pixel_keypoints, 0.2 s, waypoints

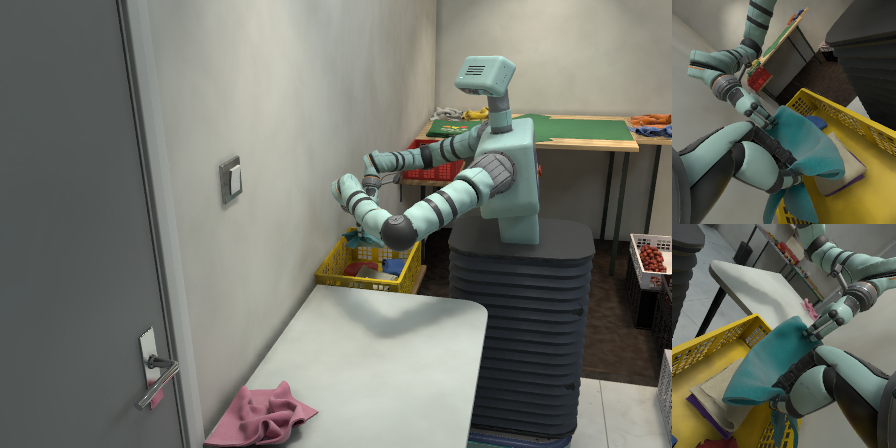R 118 -5 2132, 3 94 33, -29 32 -90, 2, tips 9 28 105, 16 42 105, 3 43 104. L 78 25 1996, 5 92 40, -28 39 -88, 4, tips 13 -26 105, 18 -42 106, 4 -43 104. Base. Camera 997, -3 -93 -36

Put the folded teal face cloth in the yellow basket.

R534457503534508501534510505t505523492i501486494m501494497 L523461501524516503525512499t503475491i497515493m500506497
